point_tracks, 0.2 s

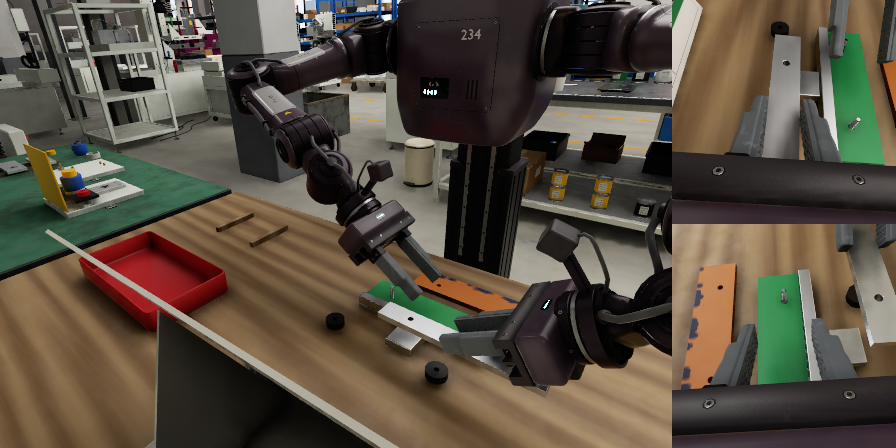R 122 81 564, 64 73 -24, -66 36 -66, 45. L 139 124 448, -61 26 75, 65 -36 66, 27. Base. Camera 1240, -5 -90 -43
0: (365.5, 218.3, 0.593)
1: (432.8, 270.0, 0.586)
2: (409.1, 290.8, 0.543)
10: (572.2, 326.0, 0.359)
11: (468.3, 322.0, 0.464)
12: (449.5, 344.8, 0.433)
base: (0.000, 0.000, 0.000)

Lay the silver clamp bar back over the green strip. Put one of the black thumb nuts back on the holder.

0: (357.9, 207.9, 0.575)
1: (419.7, 266.6, 0.580)
2: (395.5, 287.1, 0.538)
10: (572.7, 326.0, 0.358)
11: (465.8, 325.4, 0.459)
12: (452.9, 341.0, 0.437)
